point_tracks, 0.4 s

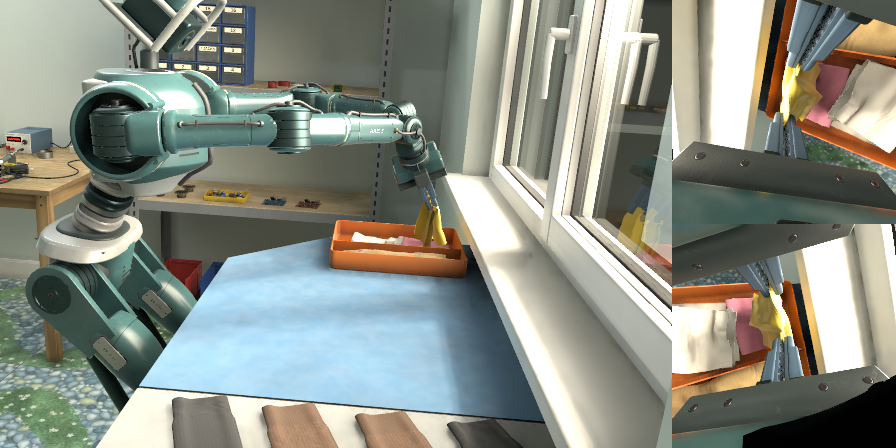R 222 -50 1536, 36 74 57, 93 -33 -15, 4. L 228 -71 1613, 35 92 15, -93 33 15, 4. Base. Camera 1242, 6 -96 -28
0: (415.1, 160.9, 1.467)
1: (425.1, 203.3, 1.537)
2: (434.8, 199.9, 1.534)
10: (411.2, 148.3, 1.595)
11: (423.0, 195.8, 1.615)
12: (432.3, 192.5, 1.611)
base: (0.000, 0.000, 0.000)

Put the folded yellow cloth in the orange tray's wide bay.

0: (403.2, 169.1, 1.474)
1: (415.0, 210.6, 1.543)
2: (424.2, 207.1, 1.539)
10: (399.7, 156.4, 1.603)
11: (413.2, 203.1, 1.622)
12: (421.6, 199.8, 1.619)
